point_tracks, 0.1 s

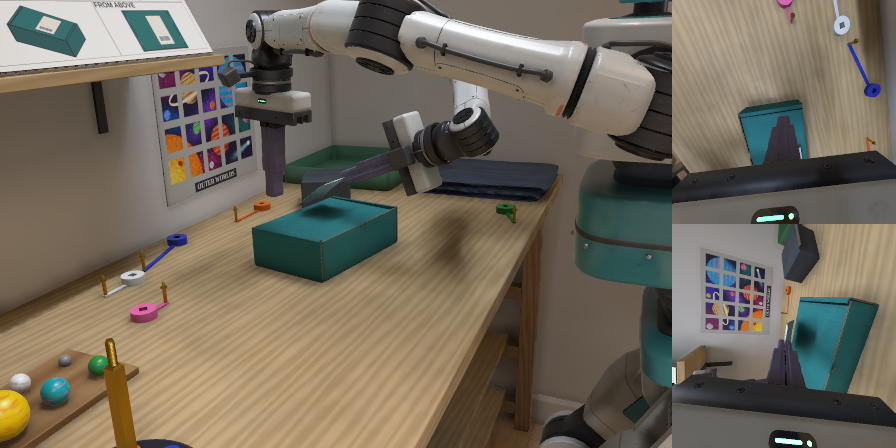R 25 -88 1136, -73 21 66, 33 94 7, 0. L -105 -61 1077, -1 94 34, -80 -21 56, 0. Base. Camera 1216, -4 -95 -31
0: (401.5, 155.9, 1.058)
1: (346.9, 169.3, 1.136)
2: (350.5, 179.8, 1.137)
10: (271.7, 117.6, 1.036)
11: (269.3, 186.6, 1.082)
12: (278.0, 188.6, 1.071)
base: (0.000, 0.000, 0.000)

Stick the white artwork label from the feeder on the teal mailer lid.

0: (401.0, 159.9, 1.060)
1: (346.4, 173.1, 1.137)
2: (350.2, 183.6, 1.139)
10: (276.1, 116.6, 1.045)
11: (273.5, 185.1, 1.091)
12: (282.2, 187.1, 1.080)
